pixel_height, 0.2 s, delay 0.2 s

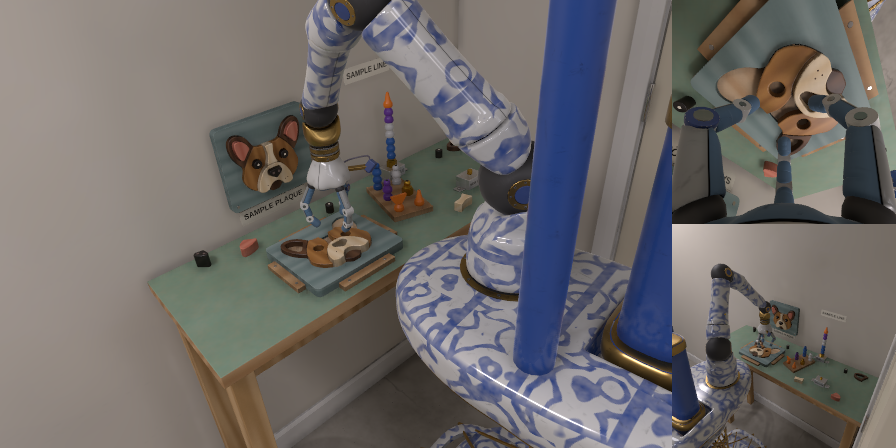R -68 543 904, 0 100 0, -45 0 -89, 64, tips 0 -40 147, 34 20 147, -35 20 147. Base. Camera 622, -6 52 85, 99 12 0

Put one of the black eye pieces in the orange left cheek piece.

R327190093501526500500t500500500i500500500m500500500
